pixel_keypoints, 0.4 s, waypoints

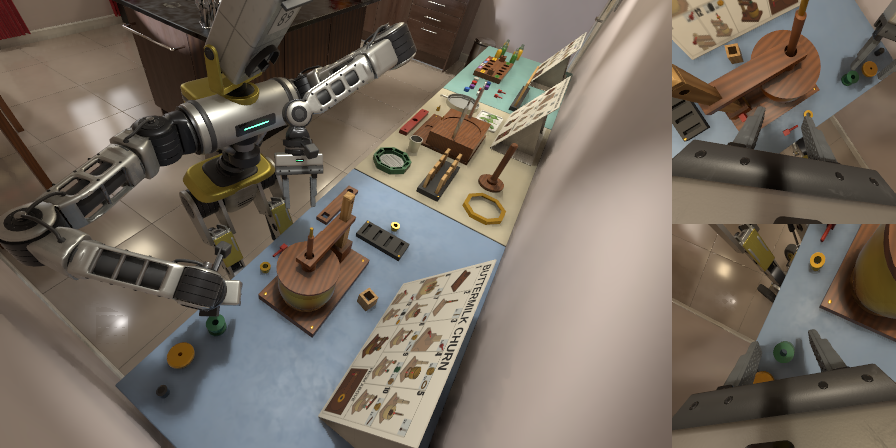R -263 163 729, -18 28 94, 98 6 17, 66. L -89 -54 801, 0 95 32, -98 7 -21, 52. Base. Camera 1581, 12 -66 -74

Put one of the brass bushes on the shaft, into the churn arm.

R365663515356656513396648517 L433453585422520581449516580 B500500500
